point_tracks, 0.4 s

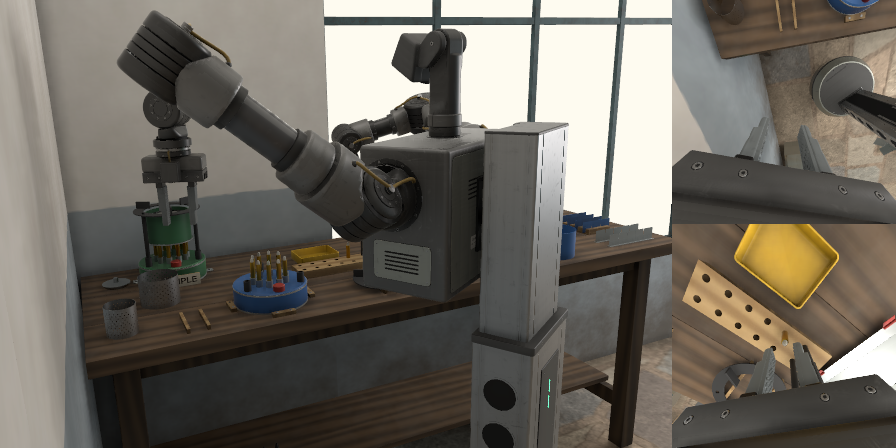R 35 25 1807, 3 97 24, 28 -24 93, 26. L -298 -11 1130, 3 97 25, 100 -4 1, 41. Base. Camera 582, -3 -97 -25
0: (345.4, 192.6, 1.777)
1: (344.5, 233.2, 1.785)
2: (348.5, 229.3, 1.828)
10: (172.8, 154.6, 1.101)
11: (194.9, 216.7, 1.131)
12: (163.1, 217.8, 1.130)
base: (0.000, 0.000, 0.000)

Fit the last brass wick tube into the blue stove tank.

0: (345.6, 195.1, 1.778)
1: (344.6, 235.6, 1.787)
2: (348.7, 231.5, 1.830)
10: (172.2, 155.0, 1.100)
11: (194.3, 217.0, 1.130)
12: (162.6, 218.2, 1.129)
base: (0.000, 0.000, -0.001)
